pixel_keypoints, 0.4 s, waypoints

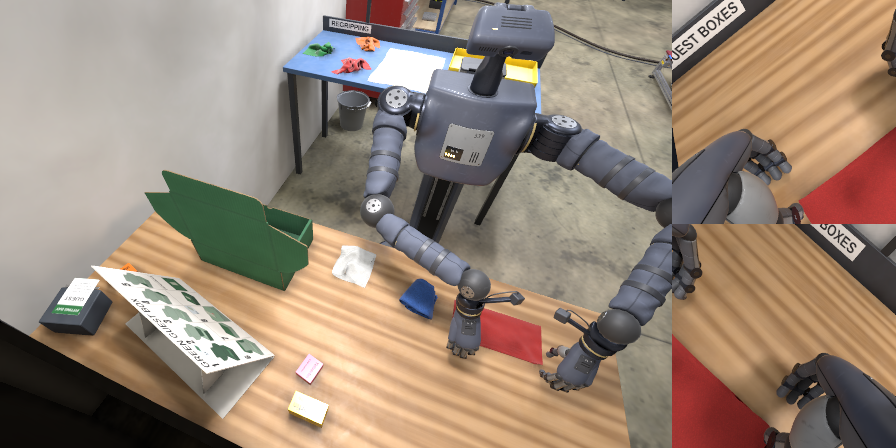R 359 314 925, 16 37 91, -12 93 -36, 36, tips 15 21 124, 21 72 125, 4 72 125, -13 72 122, -28 74 109. L 561 371 880, 2 33 95, 42 -86 29, 35, tips 15 -22 124, 21 -72 126, 4 -72 126, -12 -72 121, -28 -74 109. Base. Camera 962, 2 -65 -76

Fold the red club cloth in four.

R640660489628647493629684488t500499500i500500501m500500500r500500500l500500500 L742712488716690490710726487t500500500i500500500m500500500r500500500l500500500 B500500500
